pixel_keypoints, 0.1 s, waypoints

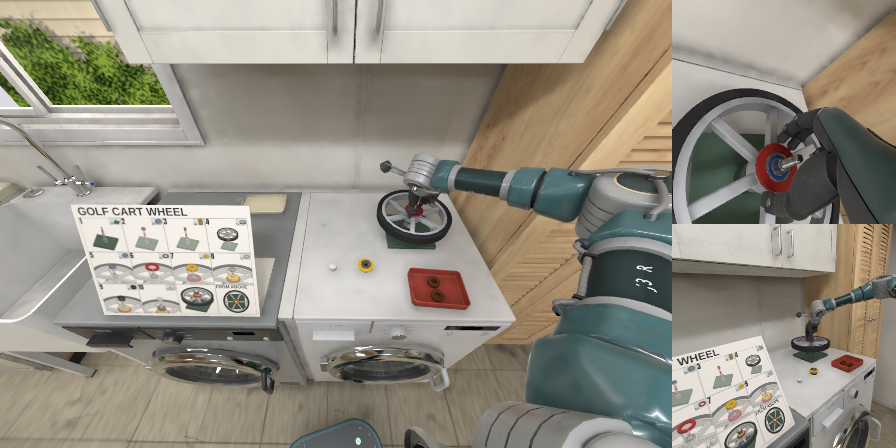R 258 -53 734, 3 69 72, 58 -60 55, 59, tips 15 10 124, 24 84 125, 6 84 126, -10 40 61, -22 40 55. Base. Camera 1453, 0 -71 -71

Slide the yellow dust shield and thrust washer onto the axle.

R591405443575468444587446455t500497500i500503500m500502500r500500503l501499505 B500500500
